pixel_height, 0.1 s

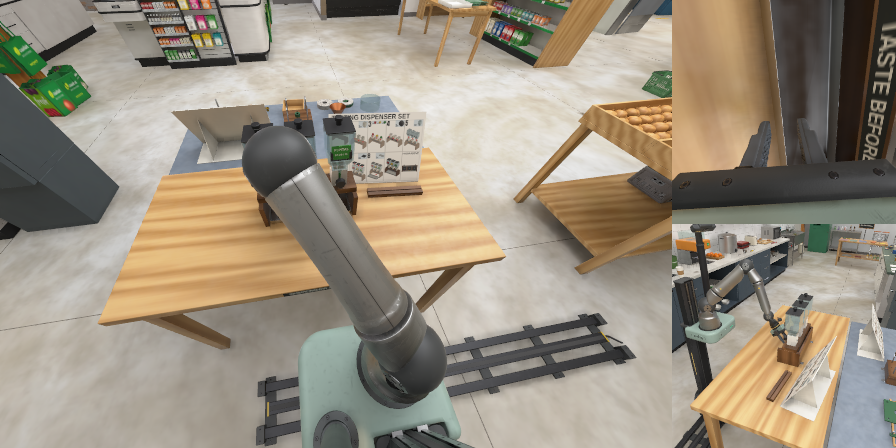R -99 689 565, -10 79 60, -13 -61 78, 30. Base. Camera 741, 0 80 60, 100 0 0

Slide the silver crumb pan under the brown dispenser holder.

R310212094500500500525
